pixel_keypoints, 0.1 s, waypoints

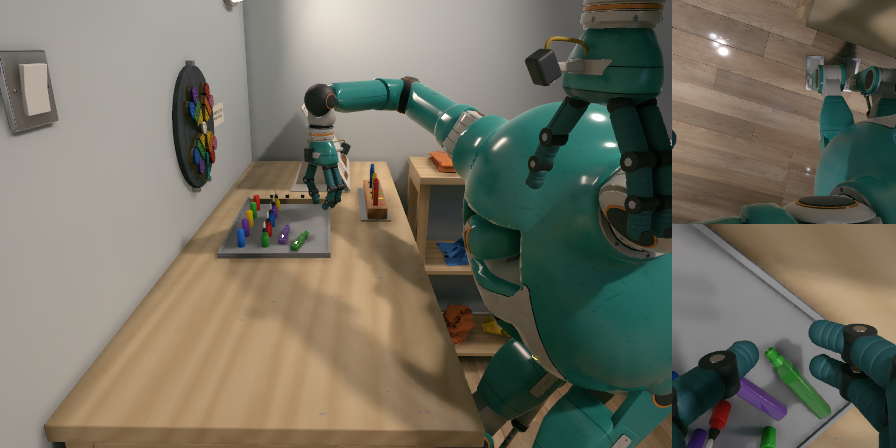R -33 -57 1145, 1 94 35, 67 26 -70, 29, tips 0 -24 145, 12 23 147, -12 23 146. L 237 -28 452, 0 94 35, -25 -34 91, 126, tips 0 75 145, 12 -74 147, -12 -74 147. Base. Camera 441, 0 -94 -35

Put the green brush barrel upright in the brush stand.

R477397488468469486487475490t500501500i500500500m500499500 L773257499699427500812494500 B500500500
